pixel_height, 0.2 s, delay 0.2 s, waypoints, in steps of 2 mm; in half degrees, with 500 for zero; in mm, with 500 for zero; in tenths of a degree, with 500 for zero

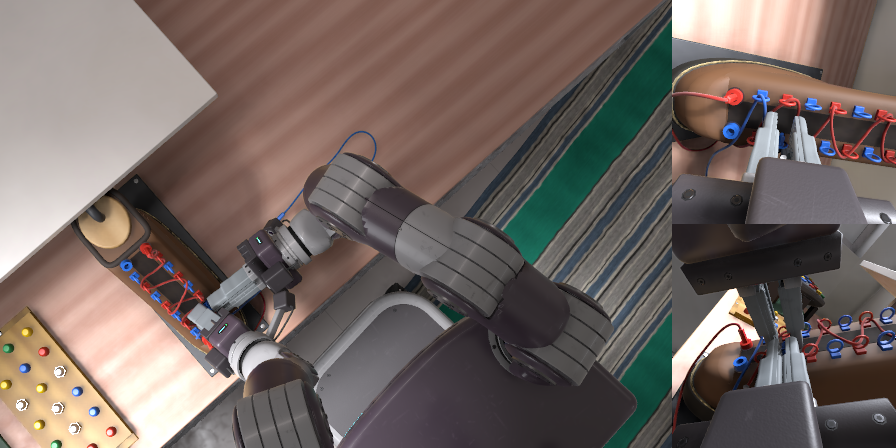R -175 1288 30, -79 7 -61, -47 -71 53, 5. L -199 1285 7, -62 69 38, -46 -70 54, 15. Base. Camera 2266, 0 99 12, 100 0 0

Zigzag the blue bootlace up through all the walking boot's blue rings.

R218302489500500499495 L202318490500499500485 B500500500
